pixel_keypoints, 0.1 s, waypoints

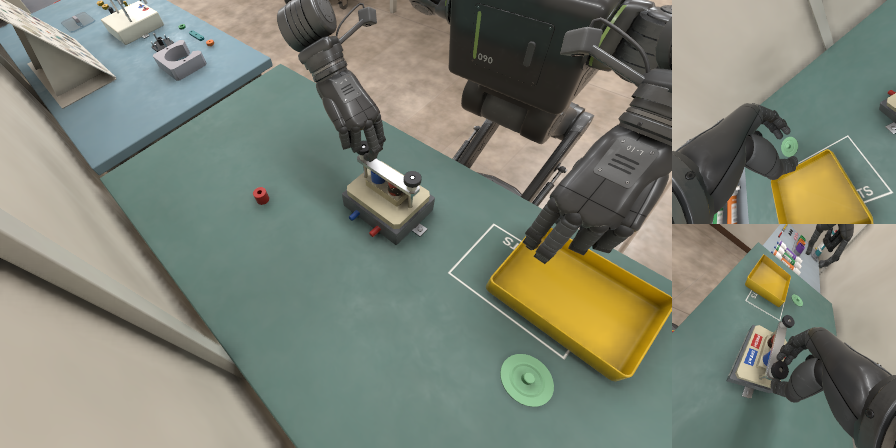R 51 -146 643, 13 55 83, 55 65 -52, 31, tips 15 23 124, 23 69 126, 7 69 126, -10 40 66, -22 40 60. L 265 9 424, 13 55 83, 72 -63 30, 37, tips 15 -21 124, 24 -73 125, 6 -73 125, -10 -40 66, -21 -39 60. Base. Camera 606, -13 -55 -83

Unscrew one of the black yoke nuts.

R522297501521374492531387509t500505500i500493499m500493499r500500499l500500500 L766408498727488499702531499t500500500i500500500m500500500r500500500l501500500 B499500500
